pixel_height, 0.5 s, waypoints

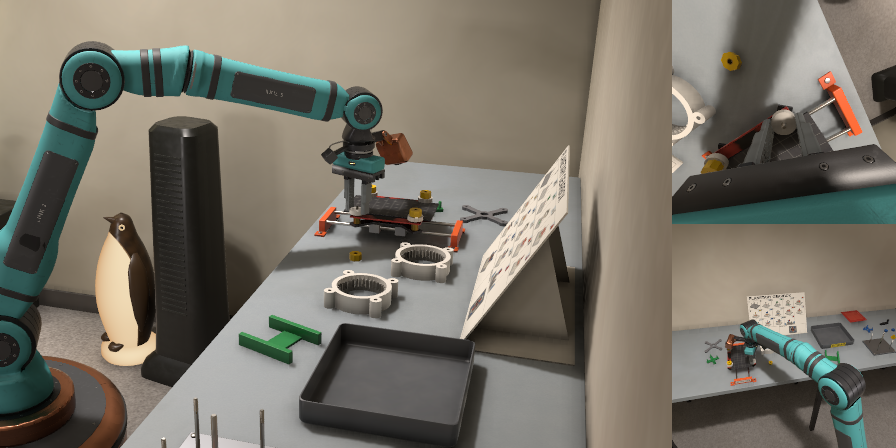R 58 607 1724, 0 100 0, -80 0 60, 31. Base. Camera 687, 1 35 94, 100 -2 0

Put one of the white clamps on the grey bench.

R357194110500556500496 B500500500
